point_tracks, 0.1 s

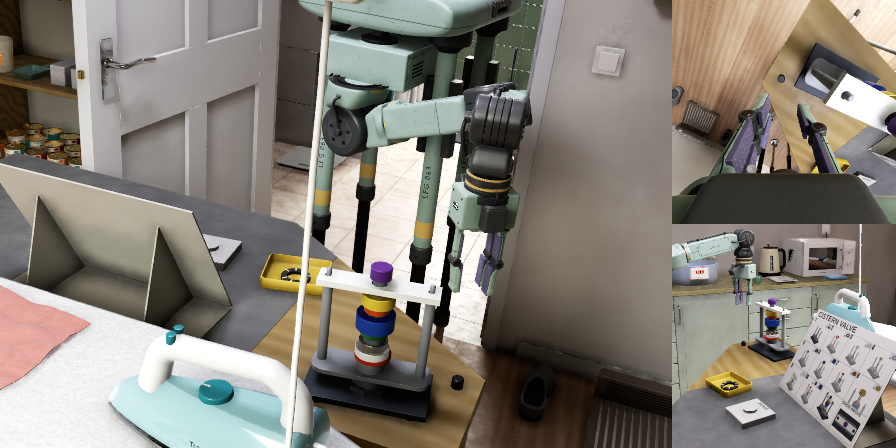R 201 81 1178, -8 90 44, -97 3 -23, 35. Camera 760, 8 -90 -43
0: (482.4, 204.6, 1.125)
1: (486.5, 276.8, 1.184)
2: (452.3, 278.3, 1.171)

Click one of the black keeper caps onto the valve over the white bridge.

0: (480.3, 241.3, 1.152)
1: (483.8, 309.4, 1.213)
2: (451.5, 312.7, 1.196)
